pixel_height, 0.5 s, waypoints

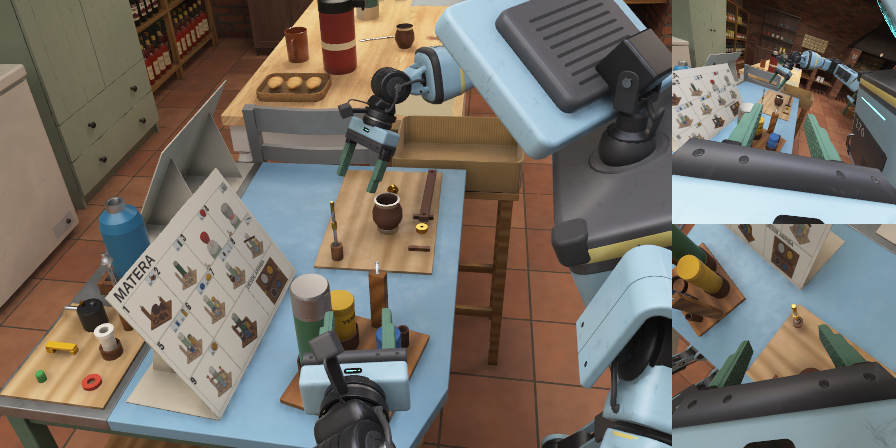R -8 698 1177, -40 86 -32, -62 0 78, 90. L -14 525 553, 5 7 100, 100 -5 -5, 57. Base. Camera 909, -4 57 82, 100 8 0

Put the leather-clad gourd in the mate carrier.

R386185131501494499510 L357321384
